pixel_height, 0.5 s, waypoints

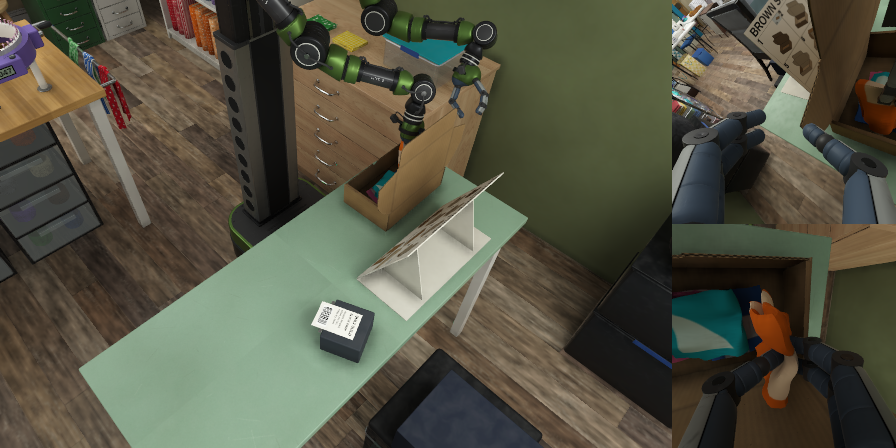R 285 1059 1208, 26 94 23, 61 -34 72, 0, tips 0 -8 143, 12 9 145, -12 7 145. L 445 936 1255, 10 59 -80, -84 49 25, 39, tips 0 29 145, 12 -27 147, -12 -27 147. Base. Camera 1204, 2 77 64, 100 -2 0

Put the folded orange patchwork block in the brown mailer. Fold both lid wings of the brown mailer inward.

R402169094509505498500t500507497i500495498m500495498 L469110268500500500501t500500500i500500500m500500500 B500500500
